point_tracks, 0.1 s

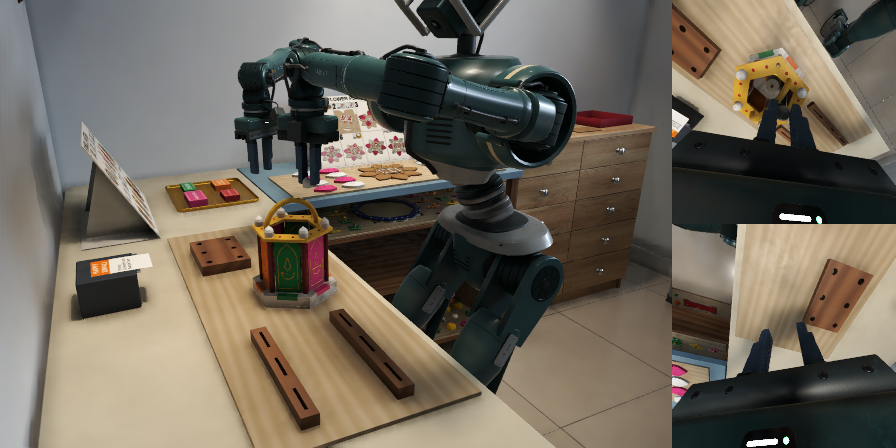R -179 -137 1276, 2 94 34, -58 29 -76, 34. L -53 -90 1043, 1 95 32, 85 16 -50, 17. Base. Camera 1294, -1 -94 -34
0: (256.7, 115.0, 1.235)
1: (267.9, 163.4, 1.297)
2: (252.3, 168.1, 1.256)
10: (306.4, 114.5, 1.004)
11: (315.9, 177.8, 1.034)
12: (300.3, 175.6, 1.052)
base: (0.000, 0.000, 0.000)

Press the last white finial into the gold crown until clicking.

0: (256.8, 115.1, 1.235)
1: (267.9, 163.5, 1.297)
2: (252.3, 168.2, 1.256)
10: (309.3, 122.8, 1.045)
11: (315.5, 182.7, 1.081)
12: (306.8, 181.7, 1.089)
